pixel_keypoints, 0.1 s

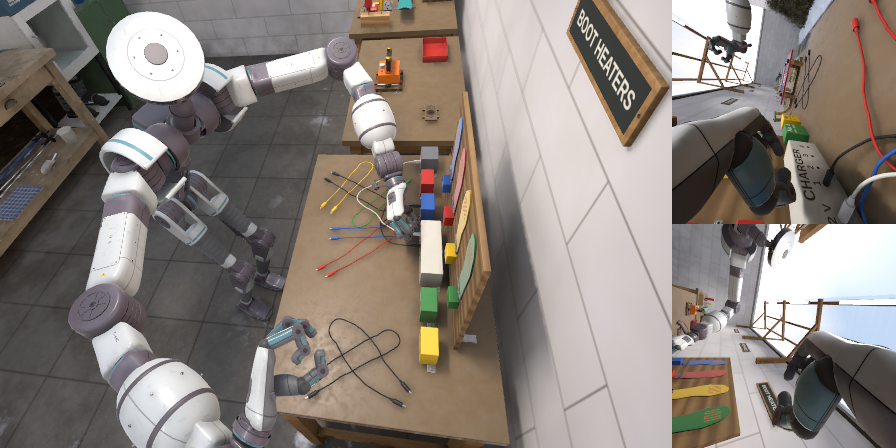R -27 218 676, 89 -38 25, -40 -91 5, 10, tips 24 36 133, 26 80 136, 9 55 93. L 267 31 1232, 66 72 20, 41 -57 71, 11, tips 24 -36 133, 26 -80 135, 9 -54 92. Base. Camera 1127, -11 -62 -78

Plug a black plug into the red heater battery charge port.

R424720500487683500482664500t500500500i500500500m500500500 L549463533567496548566502555t499501500m500500500 B500500500
